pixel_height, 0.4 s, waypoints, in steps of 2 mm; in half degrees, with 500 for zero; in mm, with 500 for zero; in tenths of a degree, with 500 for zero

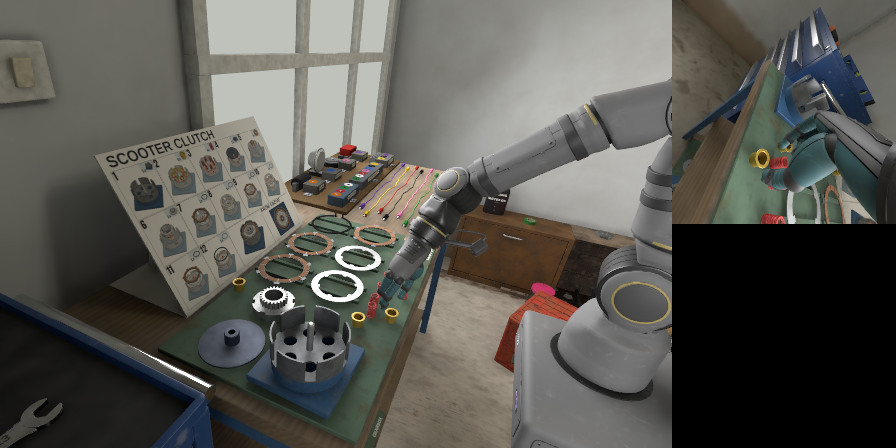R 131 404 522, -12 98 12, -72 0 -69, 21, tips 13 16 104, 13 63 105, 5 37 62. Base. Camera 1279, 3 45 89, 100 -7 0

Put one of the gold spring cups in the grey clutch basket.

R392307429500500500499t500500500i500500500m500500499 B500500500
